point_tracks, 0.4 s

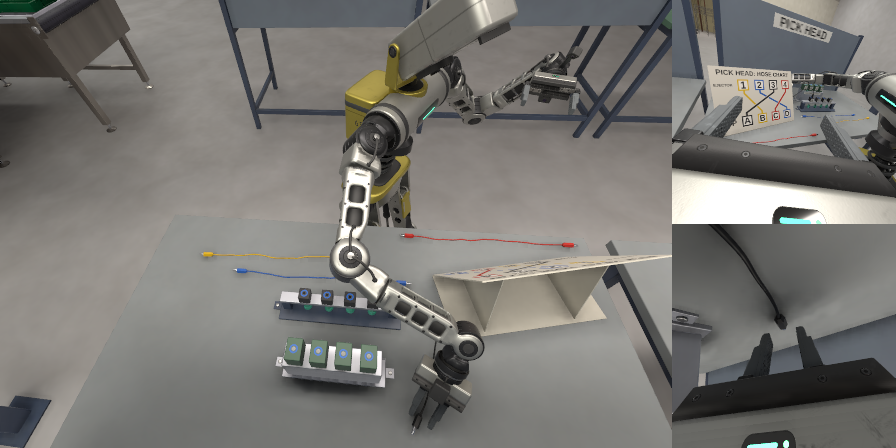R 193 426 674, -36 90 25, 83 43 -36, 34. L 595 -334 851, -43 77 -47, -90 -32 31, 110. Base. Camera 842, -5 -60 -80
0: (445.7, 372.4, 0.645)
1: (410.5, 406.6, 0.684)
2: (433.1, 422.5, 0.665)
10: (550.9, 80.4, 0.907)
11: (521.5, 99.4, 0.871)
12: (572.9, 108.7, 0.832)
base: (0.000, 0.000, 0.000)

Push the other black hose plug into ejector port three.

0: (442.0, 376.3, 0.660)
1: (407.9, 409.8, 0.699)
2: (430.1, 425.4, 0.679)
